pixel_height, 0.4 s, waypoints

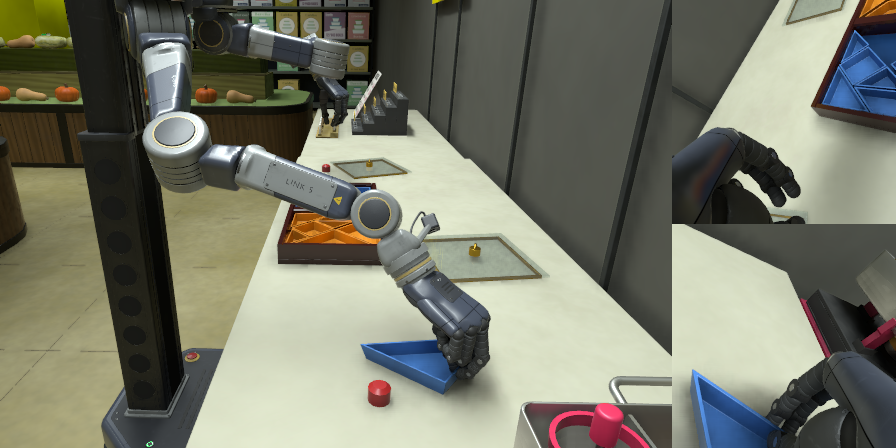R 174 421 549, 8 99 -7, 78 -11 -61, 0, tips 15 41 123, 24 52 125, 5 52 125, -9 40 59, -21 40 53. L -13 248 1527, -7 100 5, -80 -9 59, 14, tips 15 -32 125, 24 -61 125, 6 -61 125, -10 -41 66, -21 -39 60. Base. Camera 445, 0 36 93, 100 -1 0

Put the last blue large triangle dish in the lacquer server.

R459354041500500500500t506536478i494480489m499480488r499503497l500501498 L330120197500500500501i500500500r500500499l500500500 B500500500
